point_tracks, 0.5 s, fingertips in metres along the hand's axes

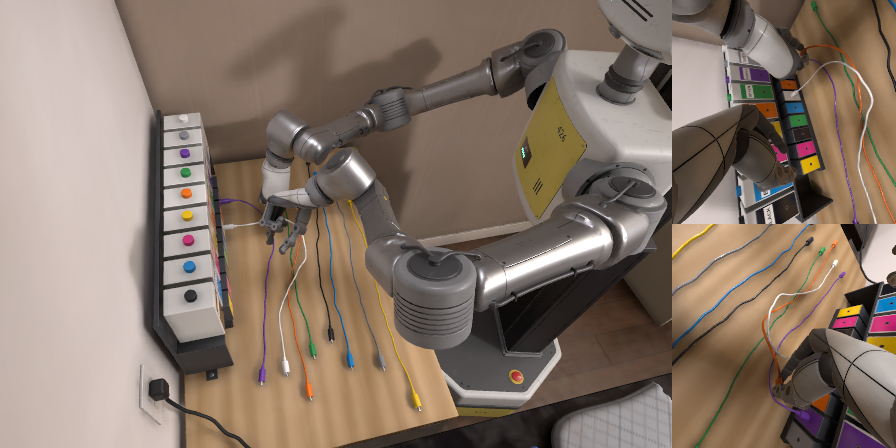R -174 -73 1150, -39 13 91, -2 99 -15, 0, tips 17 39 134, 17 62 136, 7 48 68, -11 47 60. L -126 41 934, -38 90 21, 74 43 -51, 12, tips 15 -31 134, 16 -71 135, 7 -47 80, -11 -44 71. Base. Camera 966, 4 -61 -79
0: (281.5, 185.8, 1.041)
1: (269.3, 191.5, 1.152)
2: (268.9, 199.0, 1.149)
3 thumb: (0.017, 0.039, 0.134)
4 index: (0.017, 0.062, 0.136)
5 middle: (0.007, 0.048, 0.068)
6 ring: (-0.011, 0.047, 0.060)
10: (296.5, 190.7, 0.909)
11: (281.6, 245.4, 0.926)
12: (271.5, 238.6, 0.942)
13 thumb: (0.015, -0.031, 0.134)
14 index: (0.016, -0.071, 0.135)
15 middle: (0.007, -0.047, 0.080)
16 ring: (-0.011, -0.044, 0.071)
base: (0.000, 0.000, 0.000)

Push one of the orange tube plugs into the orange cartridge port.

0: (283.7, 191.9, 1.067)
1: (257.3, 199.2, 1.155)
2: (258.0, 206.6, 1.152)
3 thumb: (0.021, 0.068, 0.122)
4 index: (0.023, 0.033, 0.122)
5 middle: (0.007, 0.048, 0.067)
6 ring: (-0.012, 0.047, 0.060)
10: (296.5, 190.7, 0.909)
11: (281.5, 245.3, 0.926)
12: (271.6, 238.7, 0.942)
14 index: (0.016, -0.070, 0.135)
15 middle: (0.006, -0.047, 0.080)
